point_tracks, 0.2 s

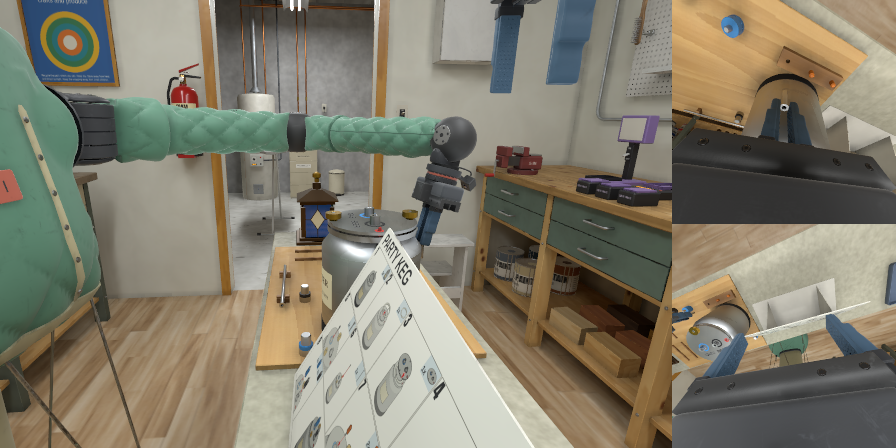R 177 -136 350, -1 96 27, -2 27 -96, 110. L 183 29 796, -24 95 20, 29 26 -92, 12. Base. Camera 1189, 1 -96 -27
0: (547.7, -78.5, 0.317)
1: (498.9, 81.1, 0.413)
2: (566.3, 66.1, 0.287)
10: (439.2, 181.4, 0.772)
11: (426.0, 239.4, 0.781)
12: (418.5, 234.9, 0.810)
base: (0.000, 0.000, 0.000)

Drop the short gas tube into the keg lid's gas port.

0: (547.1, -75.4, 0.318)
1: (498.5, 83.3, 0.413)
2: (565.6, 69.5, 0.288)
10: (440.4, 154.5, 0.755)
11: (424.5, 213.1, 0.770)
12: (420.0, 210.7, 0.789)
